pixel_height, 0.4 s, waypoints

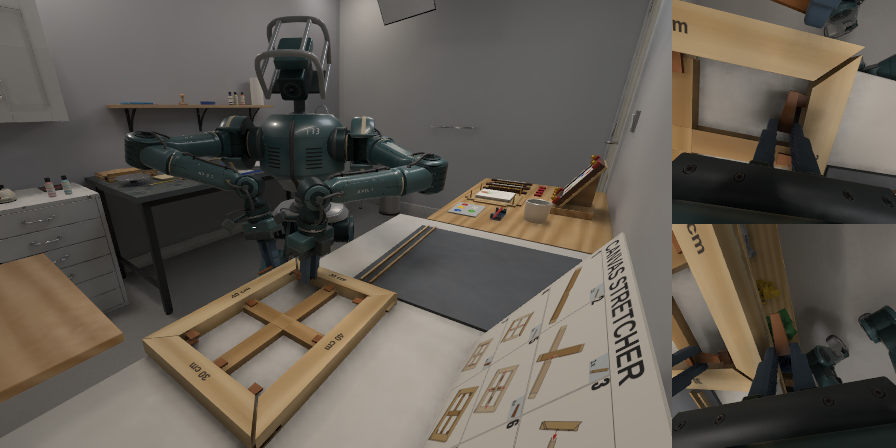R -170 393 749, 23 96 -18, -77 29 57, 17. L -64 382 663, -8 99 7, 61 -1 79, 18. Base. Camera 422, 0 35 94, 100 0 0

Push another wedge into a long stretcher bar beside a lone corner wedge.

R271262029500500500483 L308276036500500500482 B500500500
